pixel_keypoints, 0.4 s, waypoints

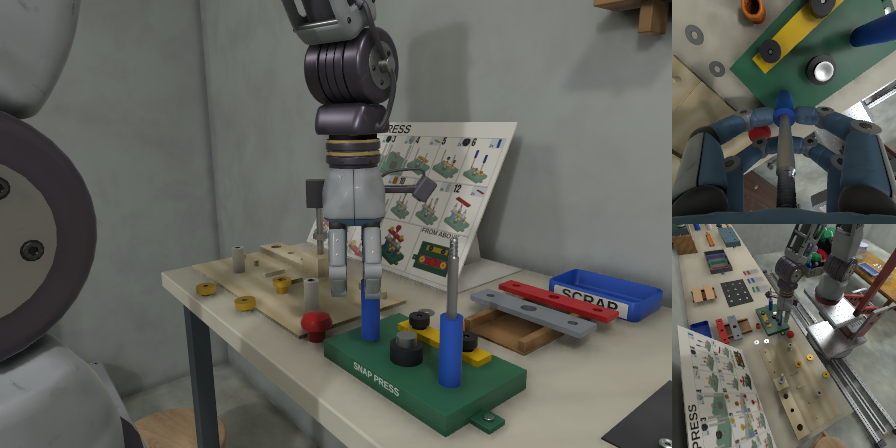R 23 81 560, 2 97 22, -3 22 -97, 16, tips 18 -15 131, 18 17 131, -18 6 131, -18 -5 131. Camera 1104, -2 -97 -22

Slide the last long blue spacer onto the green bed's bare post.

R517449500518591504518610496t500499500i500501500m500501500r500499500
